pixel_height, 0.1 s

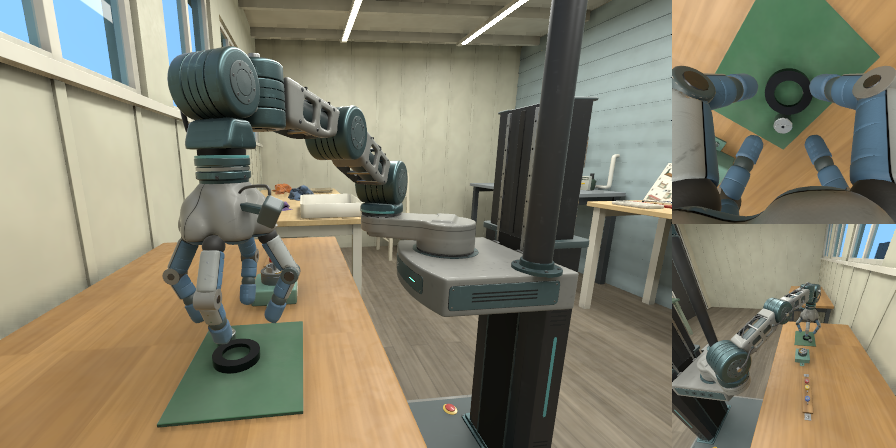R -127 181 359, 0 100 0, -100 0 3, 71, tips 0 -45 157, 45 0 157, 0 45 157, -45 0 157. Base. Camera 250, 0 20 98, 100 1 0

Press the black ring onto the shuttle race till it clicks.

R234324051499500501501t500500500i500500500m500500500r500500500 B500500500
